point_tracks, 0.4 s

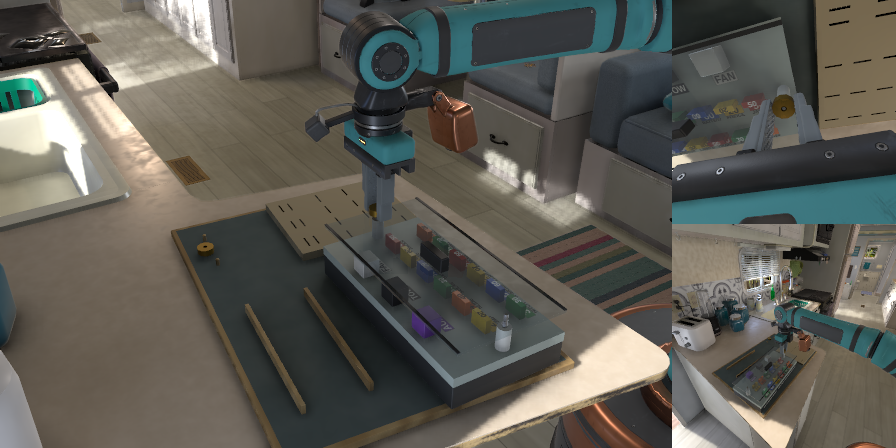R 59 -24 1013, 3 86 52, -46 -45 76, 24. Camera 608, -3 -86 -51
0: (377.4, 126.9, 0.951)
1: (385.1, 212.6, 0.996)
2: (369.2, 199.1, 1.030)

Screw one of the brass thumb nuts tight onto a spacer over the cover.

0: (377.1, 127.0, 0.950)
1: (387.7, 215.0, 0.990)
2: (366.4, 197.0, 1.035)
